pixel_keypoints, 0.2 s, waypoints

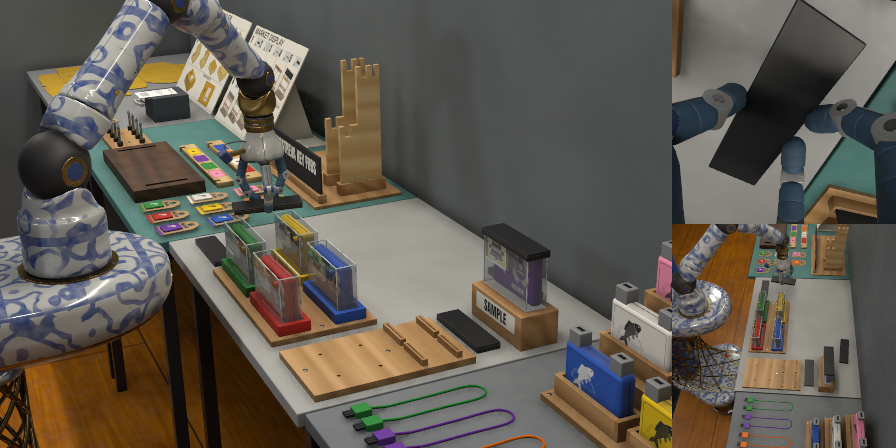R -143 -48 2094, 5 93 35, -22 -33 92, 37, tips 0 -36 146, 14 17 141, -15 17 142. Base. Camera 780, -4 -93 -35

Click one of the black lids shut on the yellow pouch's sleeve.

R433350457436445461445435454t500523492i493487496m507487496
